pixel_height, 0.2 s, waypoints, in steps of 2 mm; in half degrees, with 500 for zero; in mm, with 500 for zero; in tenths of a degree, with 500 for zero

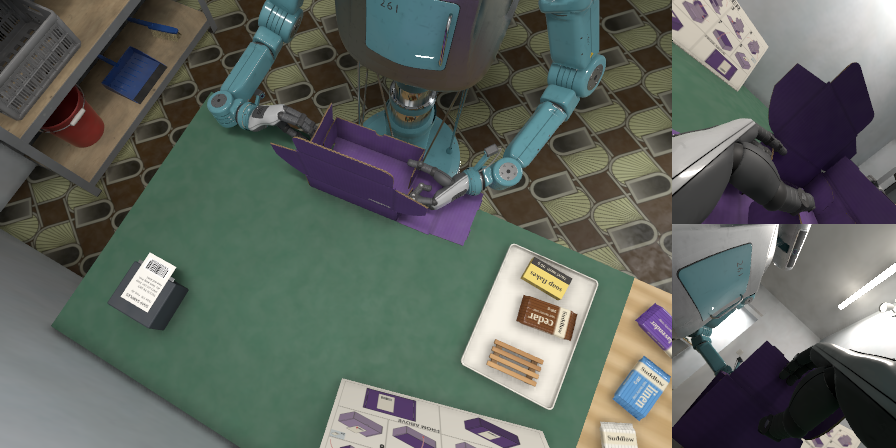R -139 889 509, 80 47 -38, 43 -88 -20, 58, tips 15 10 125, 21 83 126, 4 83 125. L 88 913 396, -91 -2 42, 42 -3 91, 44, tips 20 -7 126, 17 -87 127, 6 -44 66. Base. Camera 1847, -8 95 31, 100 8 0

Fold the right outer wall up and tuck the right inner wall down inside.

R307134479500500500501t500500500i500500499m500500500 L406179465501500500512t496507499i498492499m500499501 B500500500
